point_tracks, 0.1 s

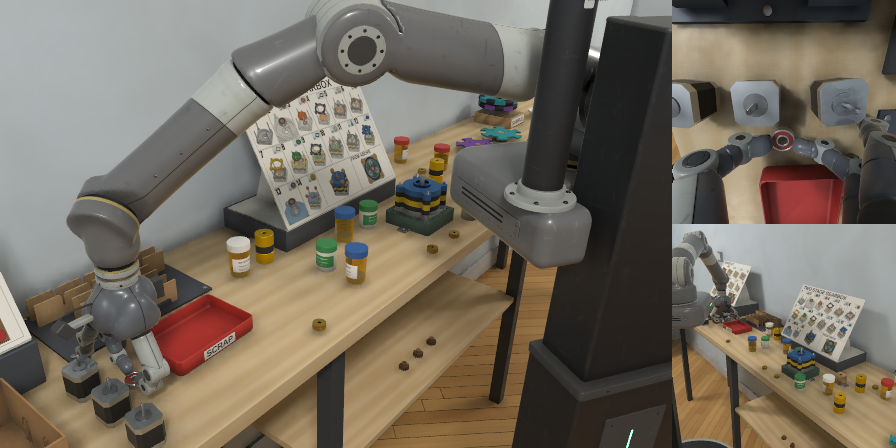R -310 235 933, -2 90 44, -74 -31 60, 23, tips 0 -26 158, 30 101 174, 0 21 160, -30 98 175. Base. Camera 647, 1 -90 -44
0: (123.1, 310.6, 0.880)
1: (141.4, 382.2, 0.920)
2: (126.4, 369.5, 0.946)
3: (0.000, -0.026, 0.158)
4: (0.030, 0.101, 0.174)
5: (0.000, 0.021, 0.160)
6: (-0.030, 0.098, 0.175)
base: (0.000, 0.000, 0.000)

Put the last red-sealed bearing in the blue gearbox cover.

0: (123.5, 292.0, 0.870)
1: (139.1, 363.1, 0.914)
2: (129.1, 355.0, 0.931)
3: (0.000, -0.021, 0.156)
4: (0.030, 0.098, 0.175)
5: (0.000, 0.015, 0.157)
6: (-0.030, 0.095, 0.176)
